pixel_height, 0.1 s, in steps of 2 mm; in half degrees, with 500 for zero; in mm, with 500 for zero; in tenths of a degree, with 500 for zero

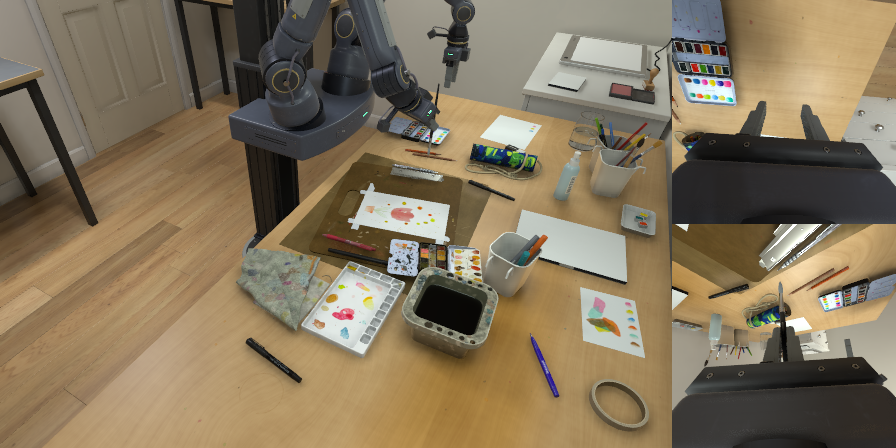R 256 526 1064, 59 70 40, -57 1 82, 7. L 396 566 1475, 0 100 0, 49 0 87, 50. Base. Camera 1438, 0 63 78, 100 -1 0

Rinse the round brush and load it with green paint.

R429115453500488500493 B500500500
